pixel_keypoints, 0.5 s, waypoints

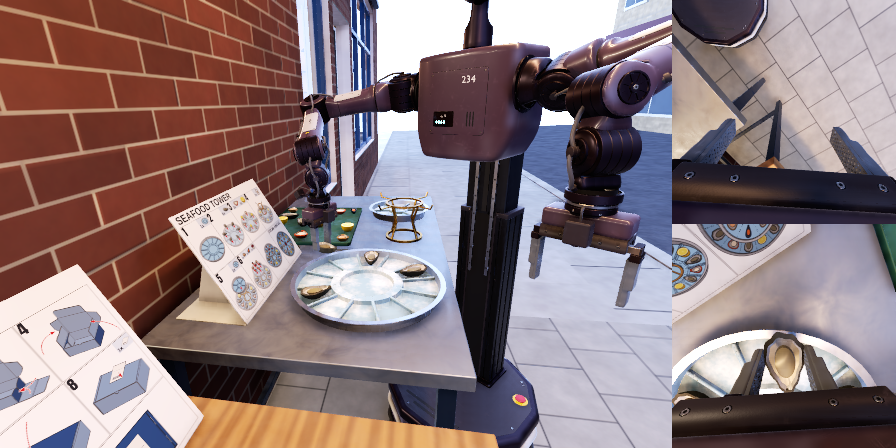R -43 59 1056, 5 94 33, 61 -29 74, 44. L 380 94 548, 5 94 33, 63 22 -74, 110. Base. Camera 482, -5 -94 -33

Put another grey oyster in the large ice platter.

R485494470481557475494546467 L751478501787609502694566501 B500500501
